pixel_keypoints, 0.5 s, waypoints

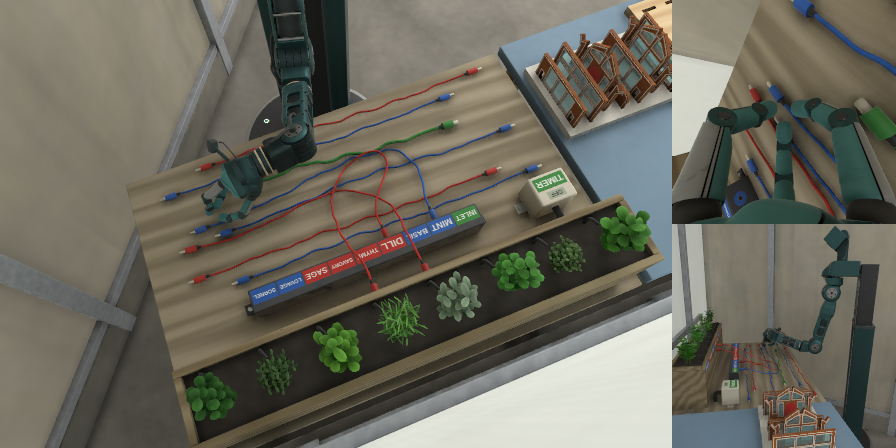R -263 -32 1111, -60 58 55, 65 -4 76, 19, tips 0 -18 152, 16 9 153, -15 9 152. Base. Camera 1057, -4 -36 -93

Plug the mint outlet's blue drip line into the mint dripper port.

R405463490366489502385495502t500500500i500500500m500500500 B500500500
